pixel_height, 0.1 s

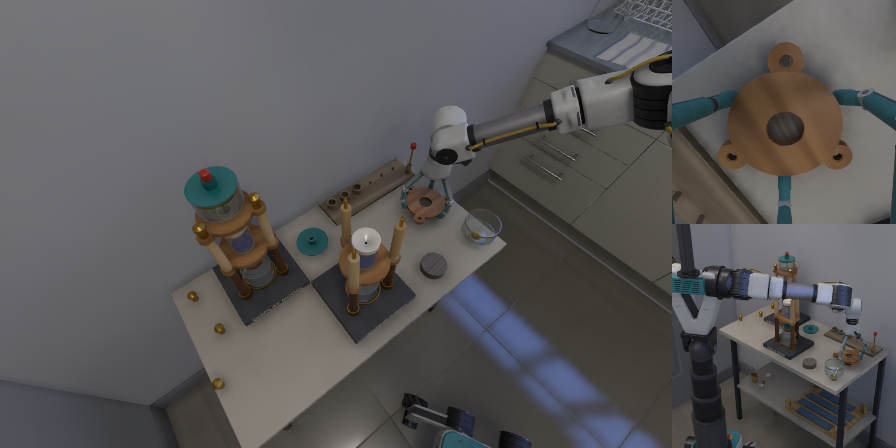R 244 805 613, 0 100 0, -40 0 -92, 108, tips 0 -59 199, 52 31 199, -53 32 200. Base. Camera 835, -3 83 56, 100 4 0

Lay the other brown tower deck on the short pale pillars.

R426197054500500500485t500518499i475485498m524485498 B500500500
